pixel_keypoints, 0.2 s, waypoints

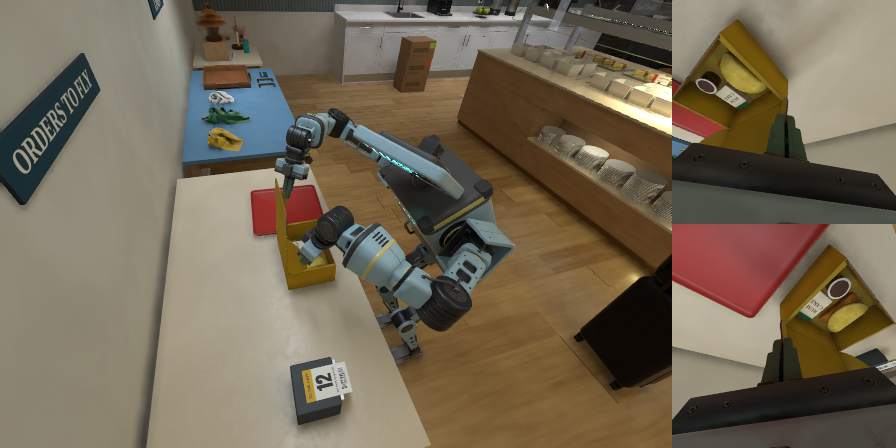R -182 -108 1132, -26 91 32, 91 34 -24, 2. L -92 104 916, -44 51 74, -52 52 -67, 2. Base. Camera 893, 5 -73 -68

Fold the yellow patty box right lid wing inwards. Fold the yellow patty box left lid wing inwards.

R462410497451456497454458499 L488516516469549512471545506 B500500500
